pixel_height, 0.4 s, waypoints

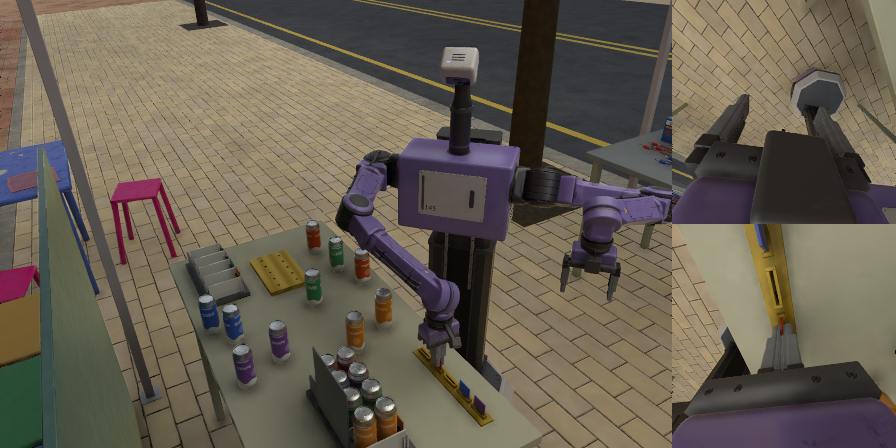R 207 1017 1048, 0 100 0, -89 0 -45, 3. L 569 827 1068, 0 100 0, -92 0 39, 94. Base. Camera 1057, -3 49 87, 100 6 0

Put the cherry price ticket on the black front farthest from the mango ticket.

R436356047499500500497 L585289230 B500500500
